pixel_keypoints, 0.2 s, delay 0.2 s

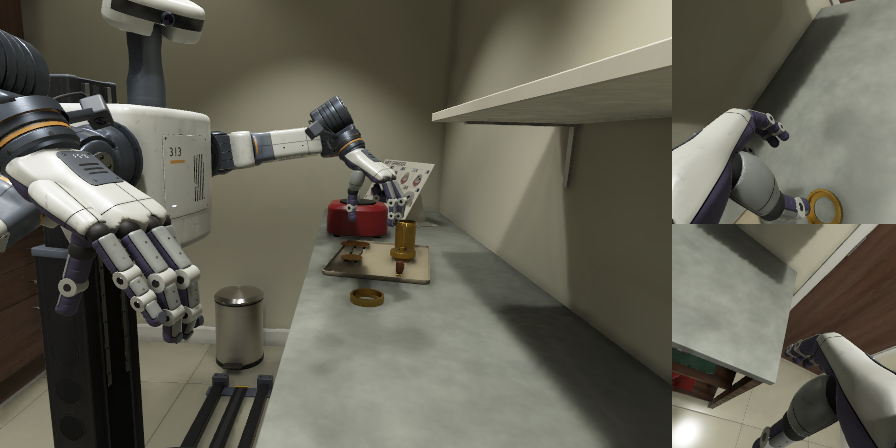R -179 73 366, -3 98 19, 98 7 -19, 96, tips 15 -12 123, 21 106 124, 4 106 125, -13 107 122, -28 104 102. L 73 -14 859, -1 98 19, -88 -10 47, 72, tips 15 -3 125, 24 -90 125, 6 -90 125, -10 -40 66, -21 -39 59. Base. Camera 1147, 3 -98 -19

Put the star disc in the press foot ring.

R282416500234616500353636500 L528411645512485649543494633t500500500m500501500r500500500l499500499 B500500500
